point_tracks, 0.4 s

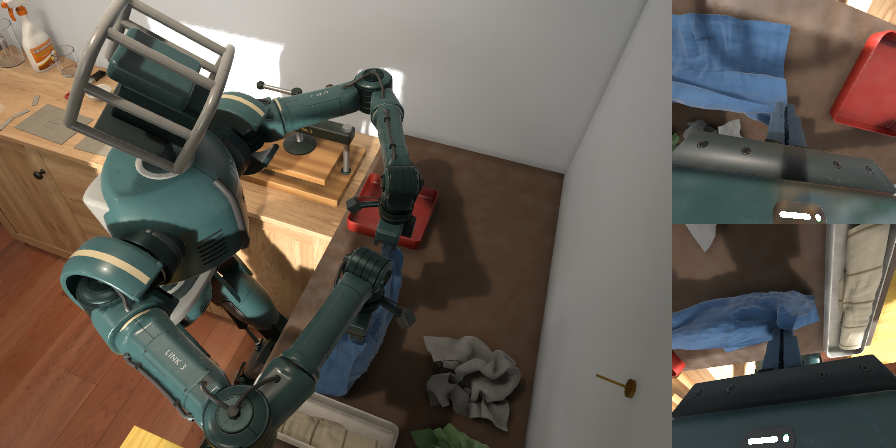R 40 209 972, -6 65 76, -32 71 -63, 3. L 112 57 1109, -4 65 76, 33 -71 62, 2. Base. Camera 1017, 1 -66 -75
0: (361.7, 297.9, 0.882)
1: (357.3, 326.5, 0.980)
2: (353.8, 336.5, 0.965)
10: (393.3, 212.6, 1.017)
11: (387.5, 245.2, 1.116)
12: (384.8, 252.7, 1.102)
base: (0.000, 0.000, 0.000)

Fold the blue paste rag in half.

0: (383.2, 309.7, 0.886)
1: (373.6, 336.6, 0.984)
2: (370.6, 345.9, 0.971)
10: (411.2, 223.1, 1.022)
11: (401.4, 253.3, 1.121)
12: (398.8, 261.1, 1.107)
